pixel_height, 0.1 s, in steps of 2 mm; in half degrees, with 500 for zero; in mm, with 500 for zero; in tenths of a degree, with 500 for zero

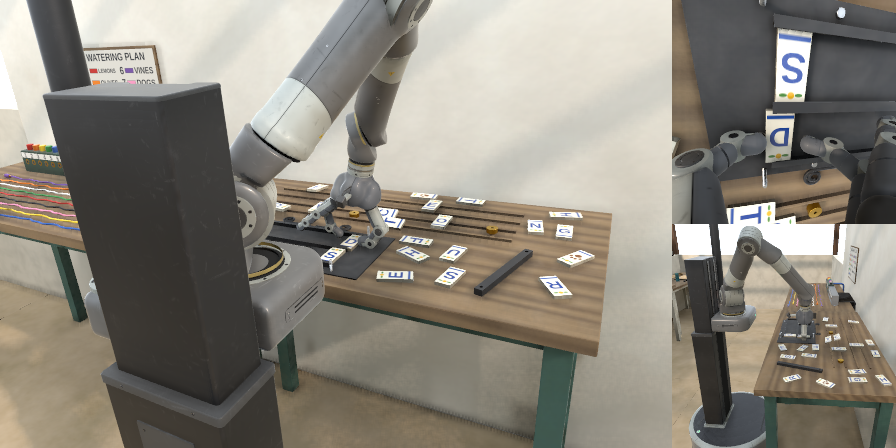R 1 508 1126, -18 98 9, -86 -20 46, 40, tips 0 -33 157, 30 120 161, 0 30 160, -30 121 160. Base. Camera 1382, -2 38 92, 100 6 0

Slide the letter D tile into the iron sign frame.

R345238437500500500501t500500501i500504496m500500500r500503498 B500500500
